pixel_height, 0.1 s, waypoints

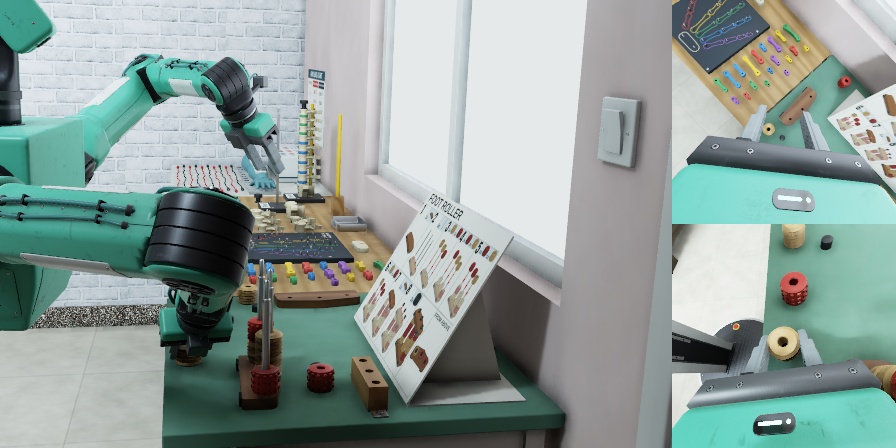R -235 501 1326, -24 69 68, 95 1 32, 41. L -132 230 1682, 38 82 43, 75 0 -66, 51. Camera 523, 1 20 98, 100 -3 0

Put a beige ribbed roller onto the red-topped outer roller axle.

R190331059499500499490 L267164294499501501501
